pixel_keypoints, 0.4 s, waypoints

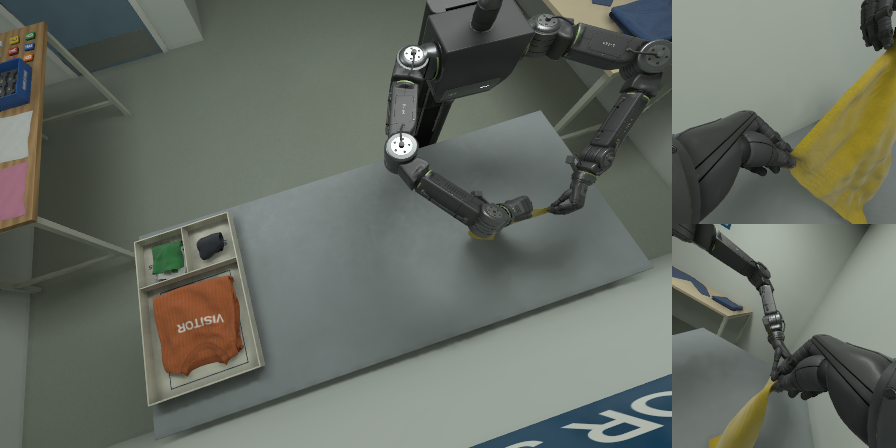R 532 -56 906, 38 -1 92, 86 -36 -36, 0, tips 11 35 106, 19 42 106, 3 43 107, -11 38 102, -23 40 92. L 726 -48 1018, -52 49 70, -5 -84 55, 0, tips 12 -34 106, 18 -42 105, 4 -40 106, -11 -38 103, -24 -40 92. Base. Camera 1187, -7 -35 -93

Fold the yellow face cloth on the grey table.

R680483512673490508680487507t503518494i498492497m501493497r500500500l500500500 L764437445726469462732480455t501483494i499509496m500505497r500500500l500500500 B500500500
